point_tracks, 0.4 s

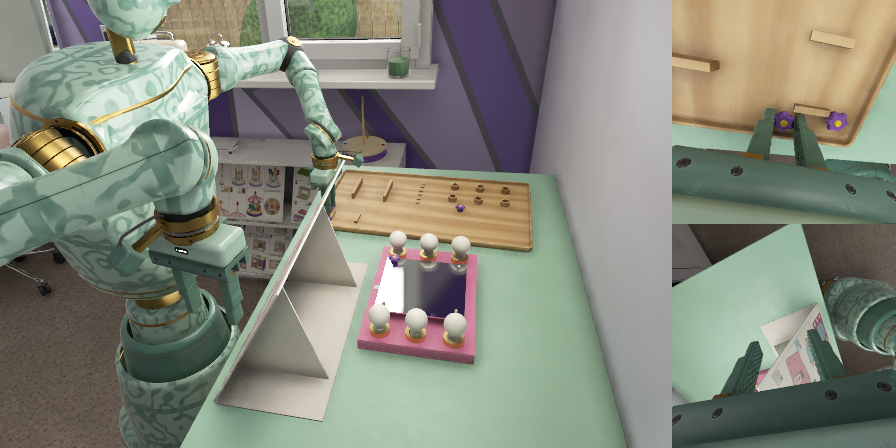R -156 106 631, 7 83 55, -91 -17 37, 53. L -18 -50 1337, 7 85 53, -34 52 -78, 23. Base. Camera 700, -7 -84 -54
0: (191.1, 228.3, 0.565)
1: (236.7, 313.0, 0.617)
2: (189.6, 299.8, 0.644)
10: (324.8, 164.1, 1.273)
11: (325.6, 208.4, 1.320)
12: (331.2, 200.6, 1.353)
base: (0.000, 0.000, 0.000)

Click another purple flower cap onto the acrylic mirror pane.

0: (191.0, 228.3, 0.565)
1: (236.6, 313.0, 0.617)
2: (189.5, 299.8, 0.644)
10: (324.4, 158.3, 1.264)
11: (326.7, 201.0, 1.320)
12: (329.3, 197.4, 1.335)
